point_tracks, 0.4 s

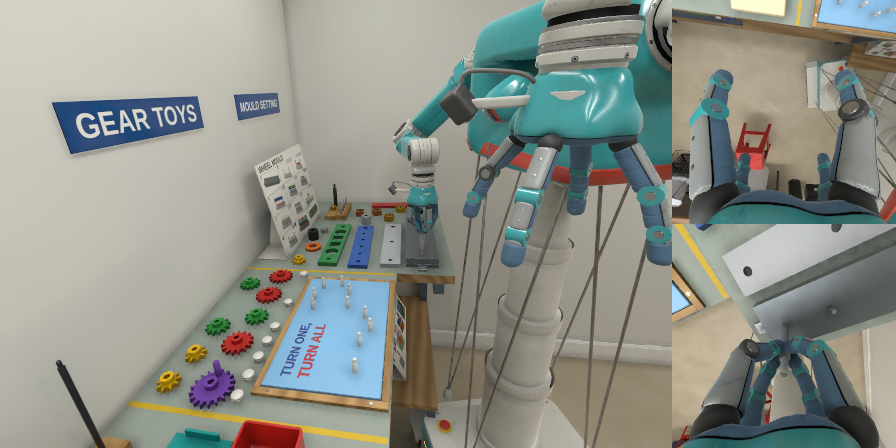R 243 13 914, 8 93 36, 98 -15 15, 5, tips 0 -8 122, 8 0 122, 0 11 122, -10 0 122. L 190 1 290, 6 93 37, -65 -25 72, 126, tips 0 73 123, 73 0 123, 0 -73 123, -73 0 123. Base. Camera 477, -7 -92 -37
0: (421.7, 186.2, 0.871)
1: (417.1, 228.3, 0.912)
2: (425.4, 227.0, 0.916)
3: (0.000, -0.008, 0.122)
4: (0.008, 0.000, 0.122)
5: (0.000, 0.011, 0.122)
6: (-0.010, 0.000, 0.122)
10: (577.8, 77.2, 0.245)
11: (470.7, 206.8, 0.343)
12: (660.4, 249.4, 0.237)
13: (0.000, 0.073, 0.123)
14: (0.073, 0.000, 0.123)
15: (0.000, -0.073, 0.123)
16: (-0.073, 0.000, 0.123)
base: (0.000, 0.000, 0.000)

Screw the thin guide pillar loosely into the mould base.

0: (422.8, 186.9, 0.872)
1: (418.4, 228.4, 0.916)
2: (425.8, 228.6, 0.911)
3: (-0.001, 0.014, 0.106)
4: (-0.021, 0.002, 0.098)
5: (-0.003, -0.025, 0.090)
6: (0.026, 0.002, 0.089)
10: (578.0, 76.9, 0.245)
11: (470.8, 206.7, 0.342)
12: (660.7, 249.4, 0.237)
